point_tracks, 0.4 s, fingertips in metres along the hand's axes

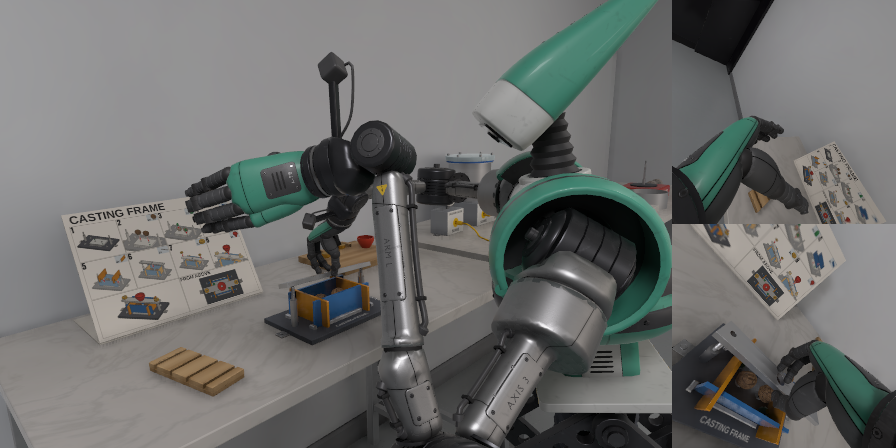R -17 105 1122, 19 91 36, -67 -15 73, 24, tips 16 28 123, 24 74 127, 6 60 122, -10 43 56, -22 42 50. L -129 -50 638, -44 6 90, 86 -27 44, 96, tips 15 12 123, 21 -106 124, 4 -106 125, -13 -107 122, -28 -104 102. Base. Camera 455, -4 -98 -21
0: (317.1, 220.7, 1.079)
1: (333.9, 270.5, 1.106)
2: (321.4, 266.4, 1.138)
3 thumb: (0.016, 0.028, 0.123)
4 index: (0.024, 0.074, 0.127)
5 middle: (0.006, 0.060, 0.122)
6 ring: (-0.010, 0.043, 0.056)
7 little: (-0.022, 0.042, 0.050)
10: (265.5, 170.7, 0.531)
11: (277.2, 174.7, 0.664)
12: (193.2, 195.4, 0.613)
13 thumb: (0.015, 0.012, 0.123)
14 index: (0.021, -0.106, 0.124)
15 middle: (0.004, -0.106, 0.125)
16 ring: (-0.013, -0.107, 0.122)
17 little: (-0.028, -0.104, 0.102)
base: (0.000, 0.000, 0.000)

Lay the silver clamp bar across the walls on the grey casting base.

0: (317.0, 221.2, 1.080)
1: (338.6, 272.4, 1.095)
2: (317.2, 265.6, 1.149)
3 thumb: (0.015, 0.013, 0.124)
4 index: (0.024, 0.085, 0.124)
5 middle: (0.006, 0.080, 0.125)
6 ring: (-0.010, 0.040, 0.062)
7 little: (-0.022, 0.040, 0.057)
10: (265.5, 170.7, 0.531)
11: (277.1, 174.7, 0.664)
12: (193.2, 195.4, 0.613)
